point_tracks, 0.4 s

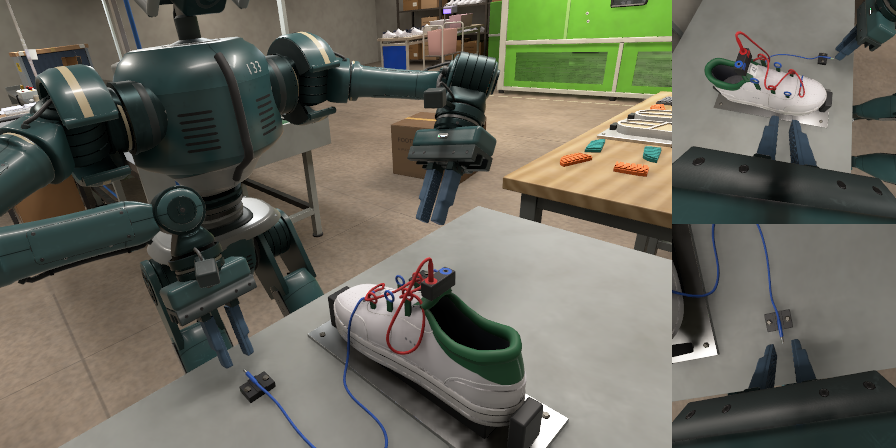R -139 177 601, 32 93 17, -74 36 -56, 22. L 134 -14 607, -30 95 -9, -62 -12 78, 16. Base. Camera 447, -11 -89 -44
0: (201.7, 271.8, 0.580)
1: (247.4, 342.9, 0.613)
2: (220.7, 359.1, 0.589)
10: (454.2, 133.2, 0.618)
11: (420.7, 211.8, 0.621)
12: (441.3, 214.4, 0.593)
base: (0.000, 0.000, 0.000)

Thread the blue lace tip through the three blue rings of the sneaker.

0: (207.9, 284.2, 0.588)
1: (252.9, 354.4, 0.619)
2: (226.2, 370.5, 0.596)
